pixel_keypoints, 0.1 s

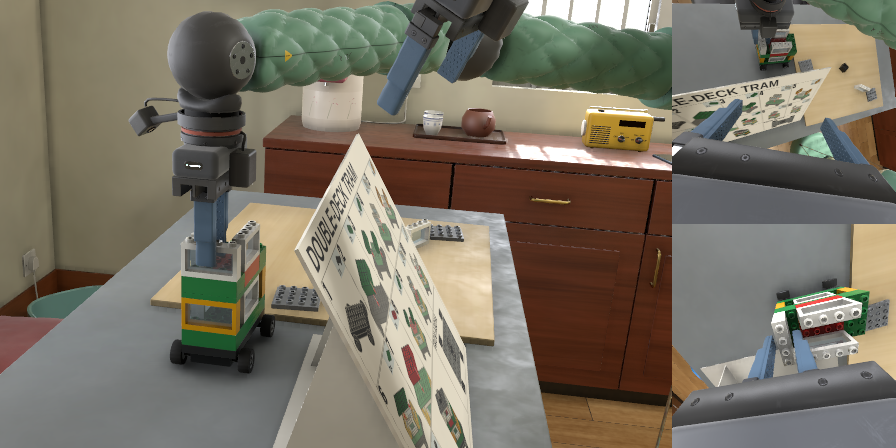R -136 28 865, -5 95 30, 17 -29 94, 25. L 83 -133 744, -37 70 62, 55 -37 75, 110. Base. Camera 440, 5 -95 -30

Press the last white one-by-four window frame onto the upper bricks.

R375359496368532494383511499 L647128500 B500500500
